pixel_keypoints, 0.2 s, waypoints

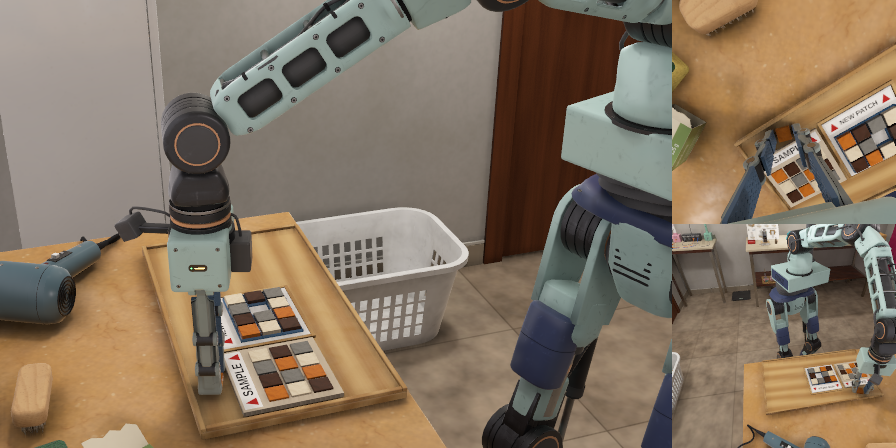R -141 160 1065, 0 90 44, -2 -44 90, 31. Base. Camera 653, 0 -90 -44

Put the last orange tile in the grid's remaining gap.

R369571500373724504377695495 B500499500
